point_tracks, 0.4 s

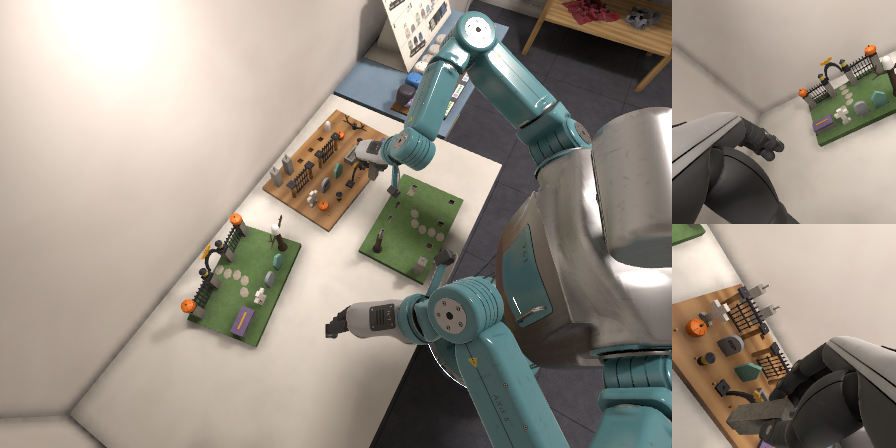R 98 -155 920, 20 16 97, -84 -48 25, 17, tips 15 30 124, 22 62 126, 5 63 125. L 55 177 602, 2 45 89, 100 -1 -2, 96, tips 15 12 123, 21 -106 124, 4 -106 125. Base. Camera 941, -2 -45 -89
0: (367.3, 147.0, 0.804)
1: (378.6, 167.2, 0.915)
2: (366.2, 161.0, 0.924)
3: (0.015, 0.030, 0.124)
4: (0.022, 0.062, 0.126)
5: (0.005, 0.063, 0.125)
10: (371.9, 310.0, 0.495)
11: (400.9, 325.7, 0.601)
12: (333.3, 326.3, 0.603)
13: (0.015, 0.012, 0.123)
14: (0.021, -0.106, 0.124)
15: (0.004, -0.106, 0.125)
base: (0.000, 0.000, 0.000)

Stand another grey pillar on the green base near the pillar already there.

0: (400.7, 175.7, 0.780)
1: (405.6, 191.6, 0.893)
2: (397.6, 187.8, 0.898)
3: (0.015, 0.043, 0.121)
4: (0.021, 0.052, 0.123)
5: (0.005, 0.060, 0.124)
10: (372.1, 310.1, 0.495)
11: (401.0, 325.8, 0.601)
12: (333.4, 326.3, 0.603)
